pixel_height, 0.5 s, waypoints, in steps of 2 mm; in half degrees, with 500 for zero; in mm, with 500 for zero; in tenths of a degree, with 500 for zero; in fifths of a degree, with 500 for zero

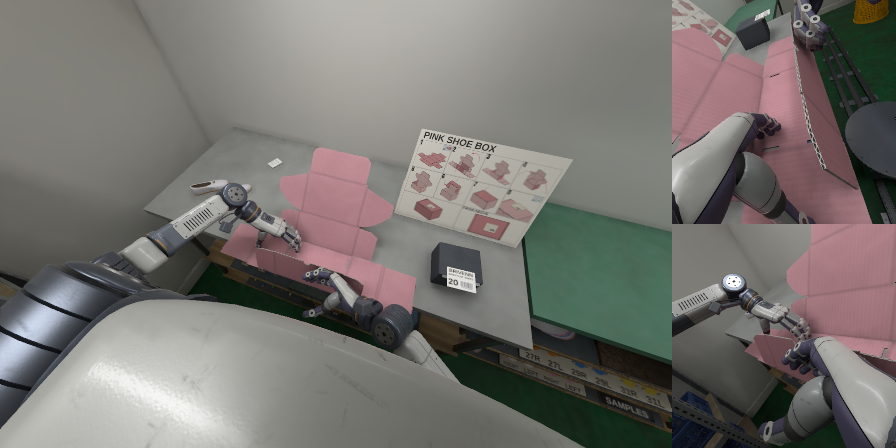R -73 581 178, -91 41 -9, -8 5 100, 80, tips 15 -1 124, 21 94 126, 5 95 125, -12 95 121, -28 95 107. L -195 668 358, 1 97 -26, -100 3 4, 96, tips 17 18 120, 21 -112 120, 7 -111 120, -11 -115 117, -28 -112 97. Base. Head 21 56. Camera 1531, 0 82 57, 100 0 0

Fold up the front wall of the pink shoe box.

R325319461521523503501t500501500i500499500m499500500r499500500l500500500 L277251423519500504500t499495501i500502501m497498501r499500500l500500500 B500500500
